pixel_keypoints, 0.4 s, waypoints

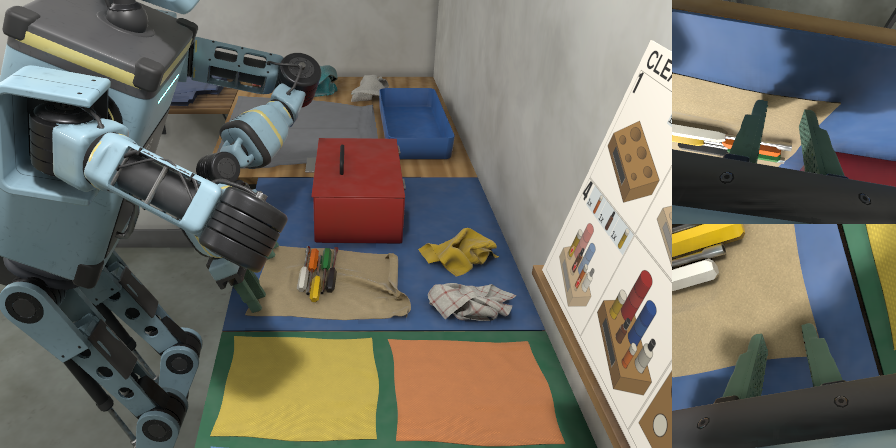R -154 145 1290, 43 81 41, -8 48 -87, 34. L -142 53 1452, 48 79 38, 10 -48 87, 32. Base. Camera 769, 0 -87 -48

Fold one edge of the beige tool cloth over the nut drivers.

R390539501423601499418622503 L405471501436529499432545502 B500500500
